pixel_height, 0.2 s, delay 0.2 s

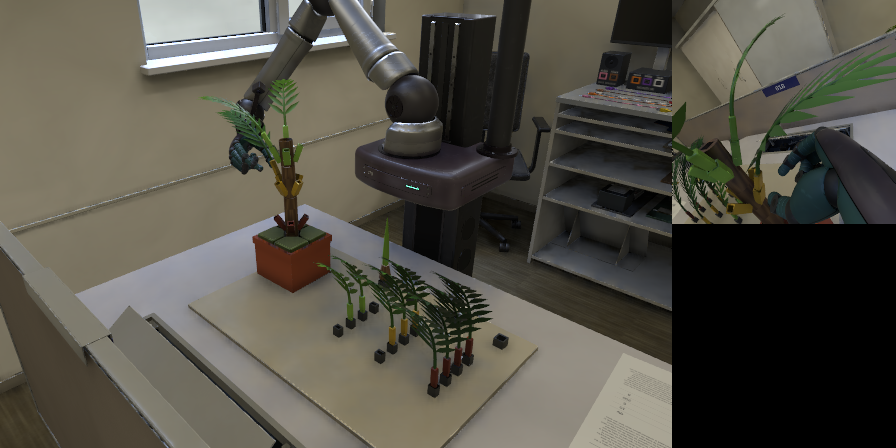R -165 410 1117, 65 41 -64, -68 -6 -73, 11, tips 15 29 124, 16 65 126, 6 44 73, -10 41 64, -22 40 58. Base. Camera 673, 0 45 89, 100 1 0

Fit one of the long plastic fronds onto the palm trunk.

R237165264512481493499t500500500i500500500m500500501r500500502l500500501 B500500500
